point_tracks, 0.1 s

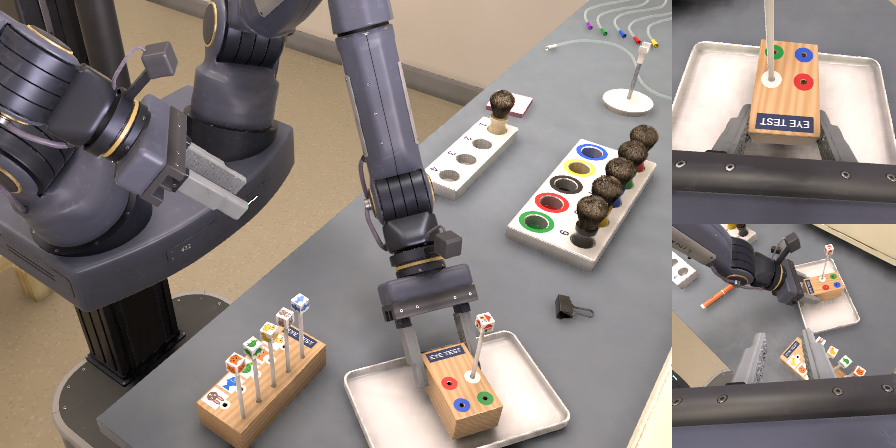R -109 -32 712, 73 45 51, 15 63 -77, 35. L 136 179 832, 24 96 -14, -95 20 -25, 60. Camera 695, 0 -77 -63
0: (130.8, 134.1, 0.651)
1: (230.9, 177.5, 0.733)
2: (232.9, 208.4, 0.691)
10: (421.0, 273.4, 0.848)
11: (415.9, 376.3, 0.822)
12: (474.6, 360.1, 0.842)

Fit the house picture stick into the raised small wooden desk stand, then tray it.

0: (130.7, 133.9, 0.651)
1: (230.8, 177.3, 0.733)
2: (232.7, 208.2, 0.691)
10: (420.0, 277.0, 0.853)
11: (418.8, 378.4, 0.827)
12: (469.8, 364.3, 0.845)
